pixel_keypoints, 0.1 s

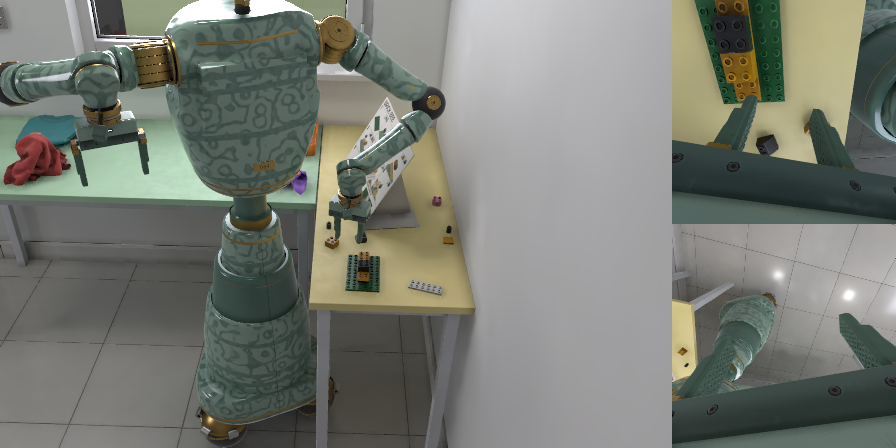R -449 -103 1373, -2 82 56, -91 22 -35, 110. L 37 36 1958, -2 82 57, -94 -21 26, 55. Base. Camera 1233, 2 -82 -57

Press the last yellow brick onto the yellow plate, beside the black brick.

R269343500 L503456521491502523514513518 B500500500
